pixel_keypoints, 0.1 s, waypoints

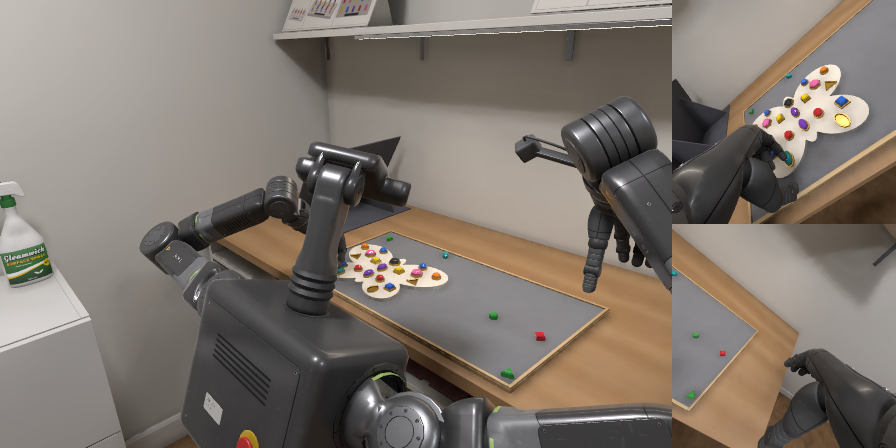R 369 60 664, 6 93 36, 77 -27 58, 96, tips 15 -12 123, 21 106 124, 4 106 125, -13 107 122, -28 104 102. L -14 100 1172, 6 93 36, -79 27 -56, 20, tips 15 -23 124, 15 -72 125, 6 -43 73, -10 -40 65, -21 -39 59. Base. Camera 561, -6 -93 -36

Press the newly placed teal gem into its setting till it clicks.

R785437499751586500790545500 L497475497493549499506543494t500500501i500501500m500500501r500500501l500500500 B500500500
